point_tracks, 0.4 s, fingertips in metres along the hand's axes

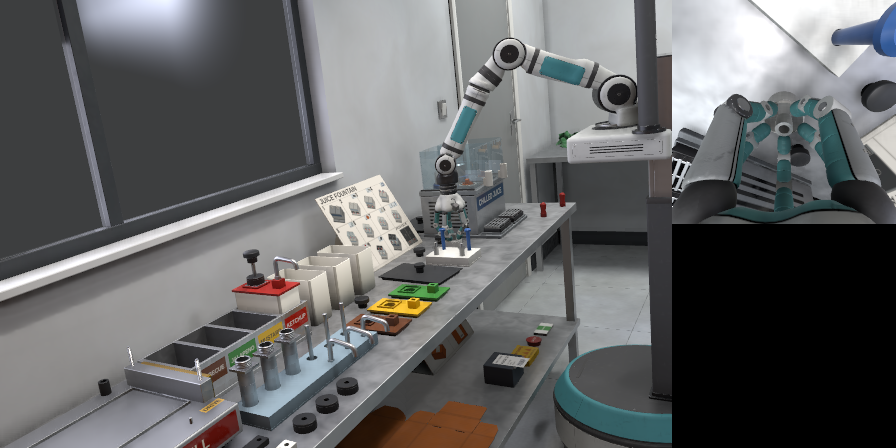R 410 38 2204, 14 97 21, -61 -8 79, 36, tips 0 -26 147, 24 -8 147, 16 21 147, -15 21 146, -25 -8 147. Base. Camera 616, -14 -97 -21
0: (448.6, 200.4, 2.179)
1: (458.1, 234.5, 2.182)
2: (445.9, 233.0, 2.226)
3 thumb: (0.000, -0.026, 0.147)
4 index: (0.024, -0.008, 0.147)
5 middle: (0.016, 0.021, 0.147)
6 ring: (-0.015, 0.021, 0.146)
7 little: (-0.025, -0.008, 0.147)
base: (0.000, 0.000, 0.000)

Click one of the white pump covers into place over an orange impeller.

0: (448.5, 200.3, 2.179)
1: (456.0, 234.2, 2.189)
2: (447.7, 233.2, 2.219)
3 thumb: (0.000, -0.015, 0.147)
4 index: (0.014, -0.004, 0.147)
5 middle: (0.009, 0.013, 0.147)
6 ring: (-0.009, 0.013, 0.146)
7 little: (-0.015, -0.005, 0.147)
